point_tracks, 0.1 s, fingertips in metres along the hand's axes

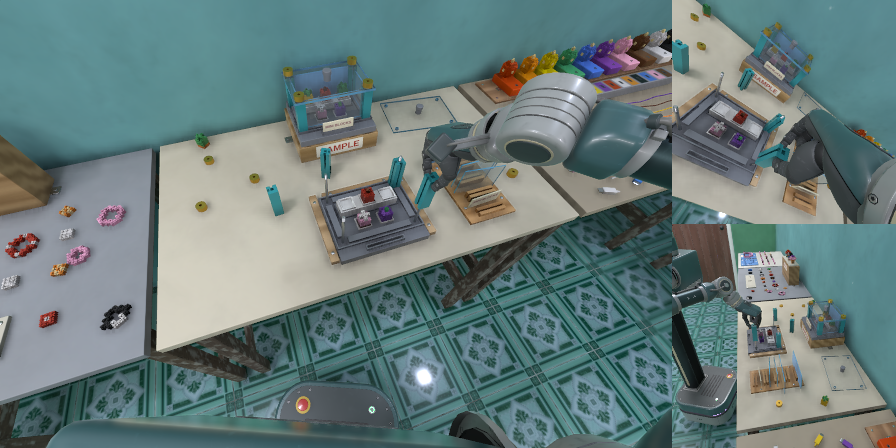R 175 -84 514, 0 53 85, -28 -81 51, 8, tips 15 30 124, 15 61 125, 7 45 62, -10 43 56, -22 42 51. Base. Head 3 57. Camera 544, 0 -55 -84
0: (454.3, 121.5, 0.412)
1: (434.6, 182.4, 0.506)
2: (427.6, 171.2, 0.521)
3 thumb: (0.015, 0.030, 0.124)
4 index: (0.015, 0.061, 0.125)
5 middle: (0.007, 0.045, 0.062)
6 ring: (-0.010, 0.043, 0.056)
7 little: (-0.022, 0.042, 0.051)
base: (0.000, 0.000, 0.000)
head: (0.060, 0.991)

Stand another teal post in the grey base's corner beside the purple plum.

0: (448.3, 138.9, 0.438)
1: (428.9, 191.8, 0.535)
2: (424.3, 184.0, 0.545)
3 thumb: (0.017, 0.048, 0.118)
4 index: (0.018, 0.043, 0.119)
5 middle: (0.007, 0.044, 0.063)
